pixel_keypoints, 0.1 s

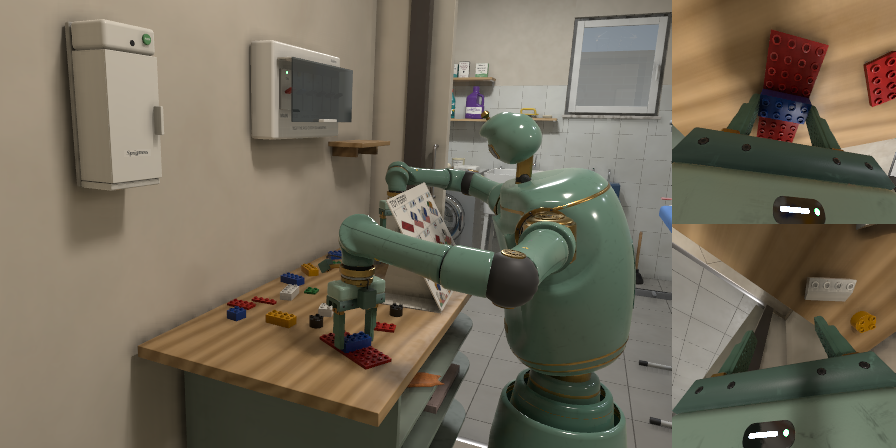R 205 38 1811, -2 98 19, -93 5 -37, 81. L 37 229 1043, -3 98 20, 83 -8 55, 62. Base. Camera 1276, 2 -98 -20

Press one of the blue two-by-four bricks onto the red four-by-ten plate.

R559464500570513500545516500 L519593503531672500502684505 B500500500
